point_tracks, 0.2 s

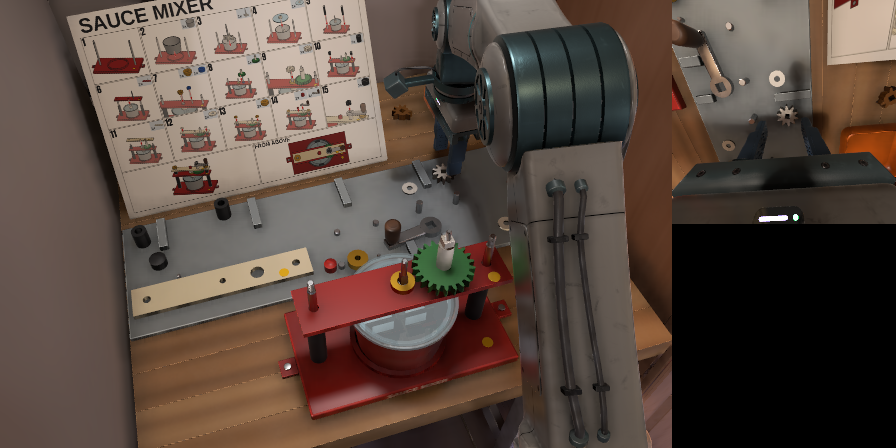R 169 -105 930, 4 64 77, -24 -74 63, 46. Camera 1599, -4 -64 -77
0: (455.2, 89.5, 0.839)
1: (454.3, 168.3, 0.910)
2: (438.9, 139.3, 0.951)

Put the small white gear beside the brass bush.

0: (454.5, 91.5, 0.847)
1: (454.2, 168.7, 0.920)
2: (437.8, 139.9, 0.960)
